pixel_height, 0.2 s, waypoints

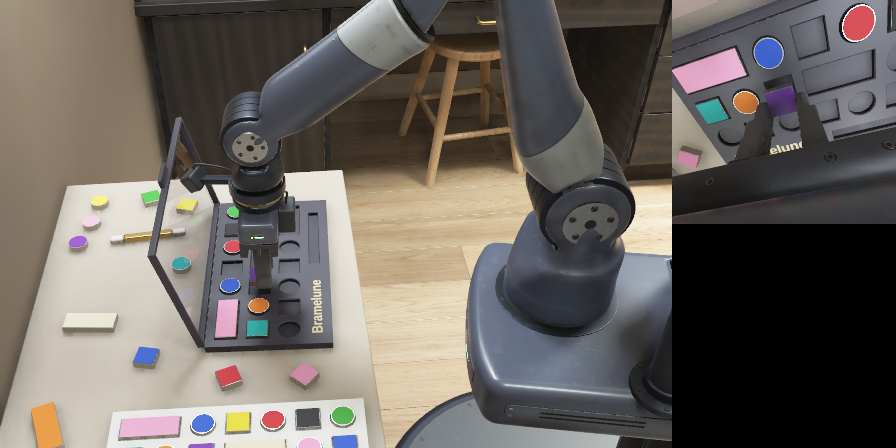R -102 741 795, 0 100 0, -4 0 100, 26. Base. Camera 781, -1 64 77, 100 1 0

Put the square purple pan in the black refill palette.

R263273034500500500495
